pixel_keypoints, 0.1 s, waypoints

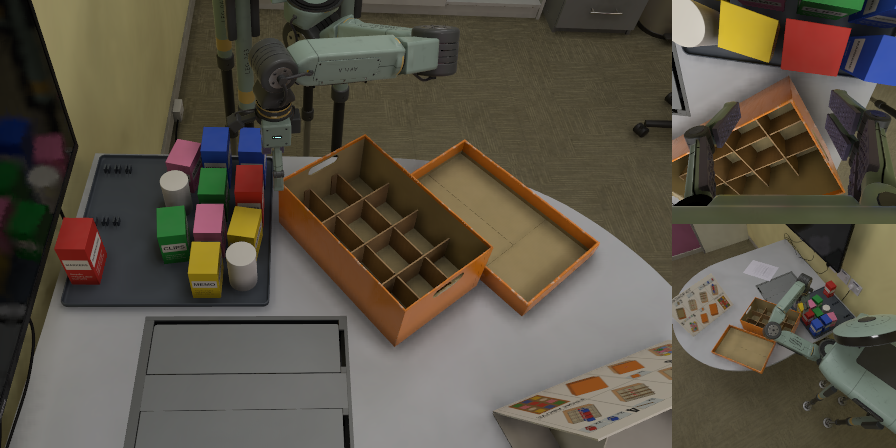R -120 -115 1227, -6 61 79, -17 -78 60, 90. Base. Camera 1098, 6 -61 -79

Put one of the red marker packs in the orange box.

R412327508415425507415367508 B500500500
